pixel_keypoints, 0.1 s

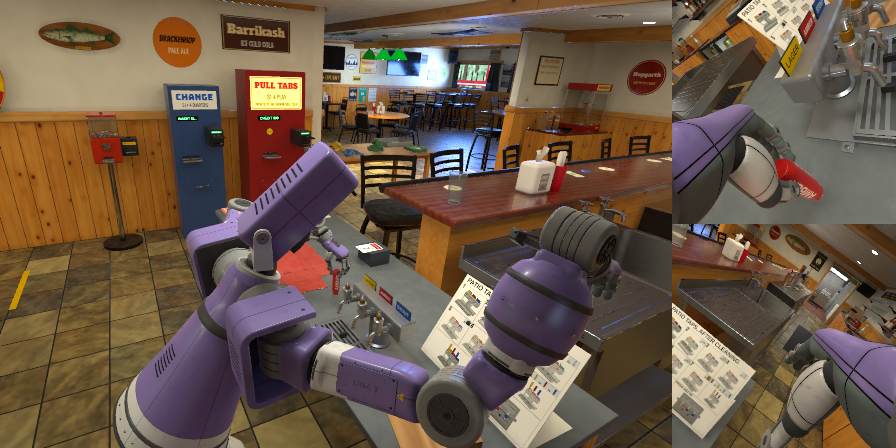R 411 137 667, 11 85 52, 79 -39 47, 96, tips 15 -12 123, 21 106 124, 4 106 125, -12 107 122. L 2 189 1503, -5 93 37, -95 -16 27, 22, tips 15 -27 124, 25 -63 126, 6 -65 125, -11 -42 57. Base. Camera 881, 4 -93 -38

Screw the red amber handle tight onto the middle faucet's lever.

R752532499 L503517480498559478505560483t502477493i498512496m500512495r500500500 B500500500
